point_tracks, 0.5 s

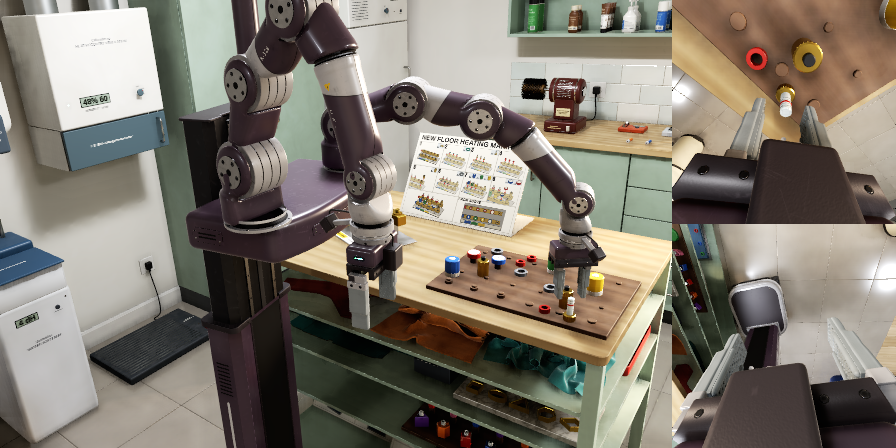R 64 136 978, 6 93 37, -48 35 -81, 94. L 537 155 1350, 7 93 37, 100 -6 -4, 42. Base. Camera 759, -6 -93 -37
0: (371.2, 238.4, 0.934)
1: (387.6, 289.5, 1.024)
2: (358.5, 321.2, 0.933)
10: (573.4, 242.7, 1.306)
11: (582.7, 289.7, 1.349)
12: (555.4, 291.1, 1.351)
base: (0.000, 0.000, 0.000)

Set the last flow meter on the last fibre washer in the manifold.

0: (371.2, 238.5, 0.934)
1: (387.6, 289.6, 1.024)
2: (358.5, 321.3, 0.932)
10: (574.4, 255.5, 1.316)
11: (583.4, 302.1, 1.358)
12: (556.4, 303.3, 1.361)
